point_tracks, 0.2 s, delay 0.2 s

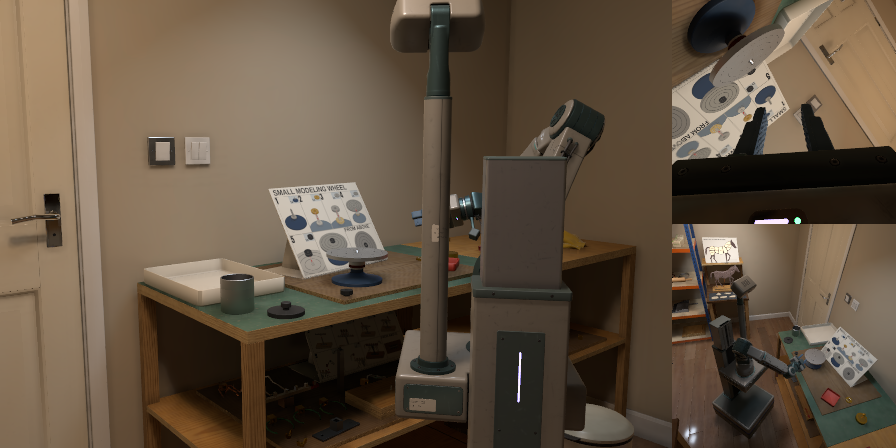R 228 -15 1747, -96 20 21, -28 -43 -86, 36. Base. Camera 419, 0 -99 -13
0: (459.4, 208.8, 1.722)
1: (418.3, 222.1, 1.772)
2: (414.9, 213.4, 1.723)
base: (0.000, 0.000, 0.000)

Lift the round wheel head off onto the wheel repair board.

0: (446.7, 239.8, 1.777)
1: (405.2, 250.0, 1.811)
2: (403.8, 232.3, 1.790)
